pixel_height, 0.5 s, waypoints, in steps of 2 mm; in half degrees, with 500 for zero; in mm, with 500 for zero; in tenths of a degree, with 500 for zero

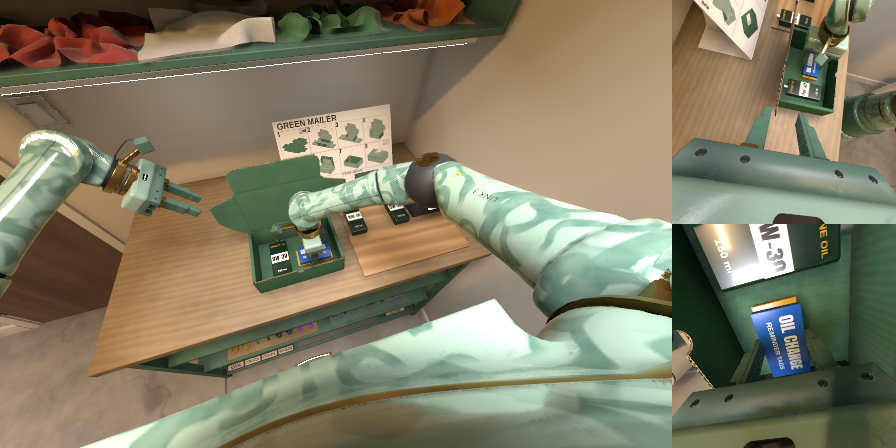R -73 622 350, 1 100 0, -29 0 96, 56. L -339 404 357, 58 79 20, 30 2 -95, 35. Base. Camera 1514, 0 80 59, 100 0 0

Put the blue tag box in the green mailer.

R311247457500500500516 L203192566511500461500 B500500500
